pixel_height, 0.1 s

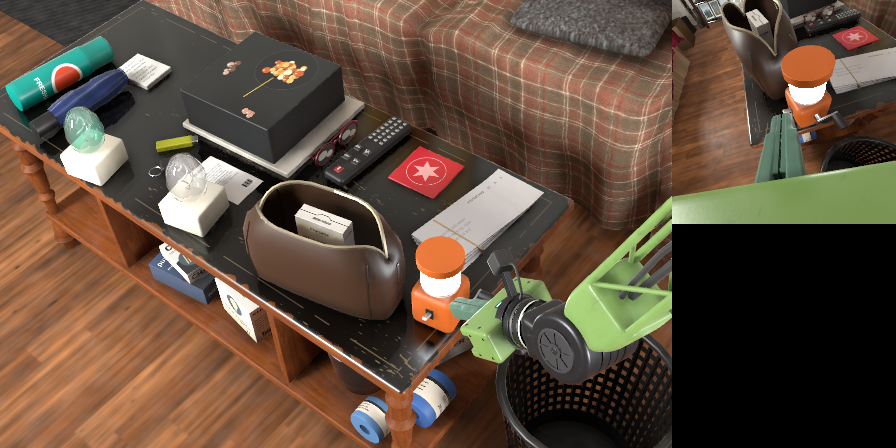R 72 956 721, -55 55 63, 74 -4 68, 0. Camera 1074, -7 73 68, 100 9 0

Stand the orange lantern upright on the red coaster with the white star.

R464280152499503502540
